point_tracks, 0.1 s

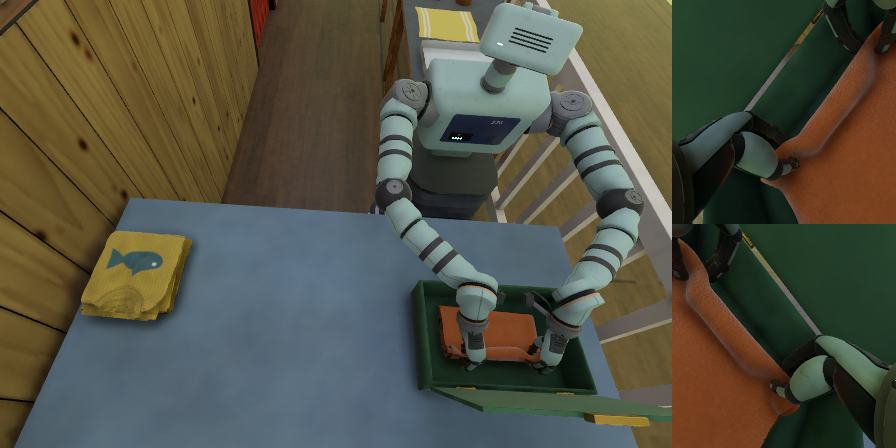R 312 316 811, -5 50 86, 10 86 -50, 5, tips 14 33 103, 16 51 106, 3 51 106. L 477 326 817, -5 50 86, 18 -85 50, 6, tips 13 -31 104, 18 -50 106, 3 -51 105. Base. Camera 1697, 5 -53 -85
0: (484.8, 343.3, 0.708)
1: (461.9, 347.5, 0.818)
2: (464.9, 358.3, 0.805)
3: (0.014, 0.033, 0.103)
4: (0.016, 0.051, 0.106)
5: (0.003, 0.051, 0.106)
10: (560.8, 347.3, 0.713)
11: (529.3, 350.5, 0.823)
12: (530.5, 361.8, 0.810)
13: (0.013, -0.031, 0.104)
14: (0.018, -0.050, 0.106)
15: (0.003, -0.051, 0.105)
base: (0.000, 0.000, 0.000)

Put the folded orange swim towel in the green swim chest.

0: (484.2, 344.7, 0.710)
1: (462.0, 351.0, 0.817)
2: (464.4, 359.7, 0.807)
3: (0.016, 0.051, 0.095)
4: (0.016, 0.035, 0.099)
5: (0.004, 0.043, 0.102)
10: (560.9, 349.3, 0.714)
11: (529.5, 354.5, 0.822)
12: (530.5, 363.0, 0.812)
13: (0.015, -0.051, 0.096)
14: (0.017, -0.035, 0.099)
15: (0.004, -0.044, 0.102)
